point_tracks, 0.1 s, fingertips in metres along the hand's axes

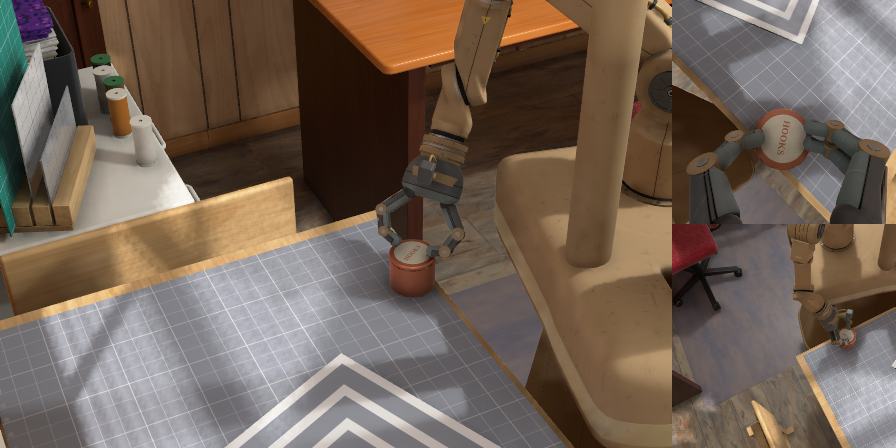R 98 36 1427, -30 95 4, -94 -30 19, 34, tips 0 -25 108, 10 24 109, -10 24 109. Camera 943, -3 -80 -60
0: (438.2, 162.6, 1.422)
1: (430.3, 257.2, 1.422)
2: (390.6, 244.5, 1.432)
3 thumb: (0.000, -0.025, 0.108)
4 index: (0.010, 0.024, 0.109)
5 middle: (-0.010, 0.024, 0.109)

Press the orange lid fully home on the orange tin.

0: (438.5, 165.8, 1.425)
1: (430.6, 260.3, 1.424)
2: (390.9, 247.5, 1.434)
